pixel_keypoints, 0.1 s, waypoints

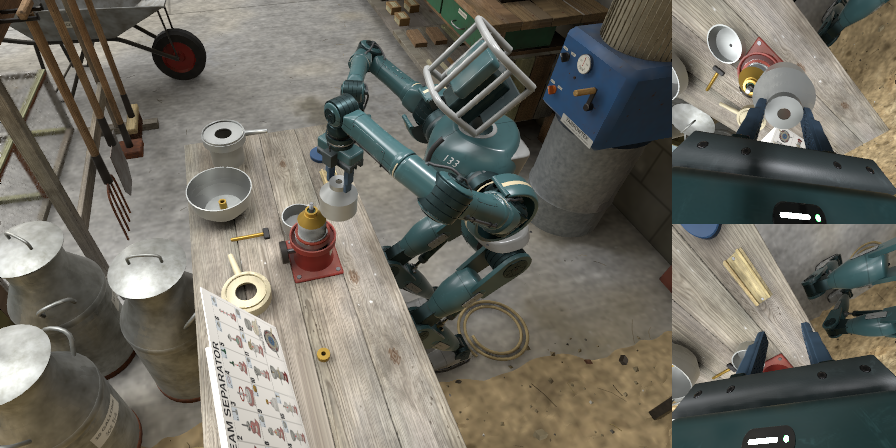R 50 -239 1479, 0 68 73, 100 6 -7, 48. L 8 -107 1161, -2 68 74, 71 53 -47, 48. Base. Camera 1854, 1 -68 -74

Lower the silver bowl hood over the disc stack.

R515340500504387500525388500 L499377502507441505492425499 B499500500
